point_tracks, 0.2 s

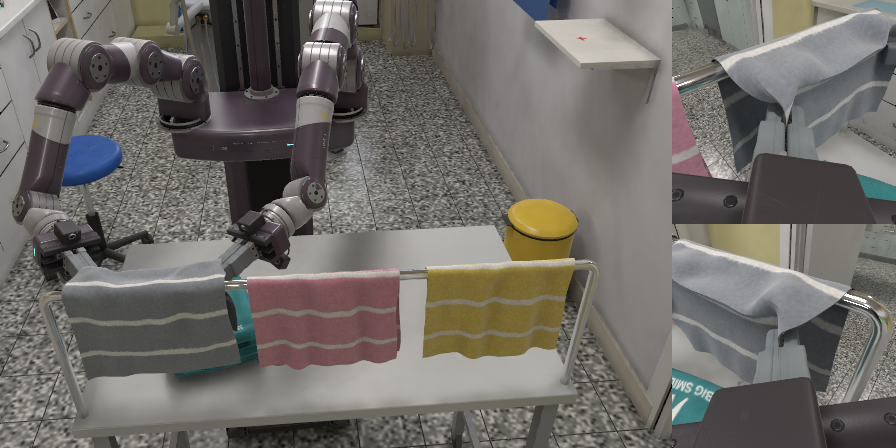R -387 94 1023, 65 54 -53, -72 22 -66, 2. L -189 83 1038, -60 60 -53, -75 -20 63, 6. Base. Camera 1696, -1 -82 -57
0: (60.1, 239.8, 1.086)
1: (98.8, 279.8, 1.030)
2: (85.4, 283.7, 1.015)
10: (266.8, 229.4, 1.102)
11: (213.0, 272.1, 1.046)
12: (223.3, 276.0, 1.030)
base: (0.000, 0.000, 0.000)

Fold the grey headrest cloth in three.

0: (53.9, 215.4, 1.074)
1: (95.1, 254.6, 1.022)
2: (83.1, 258.0, 1.009)
10: (267.2, 205.2, 1.089)
11: (211.4, 247.2, 1.039)
12: (221.6, 251.2, 1.021)
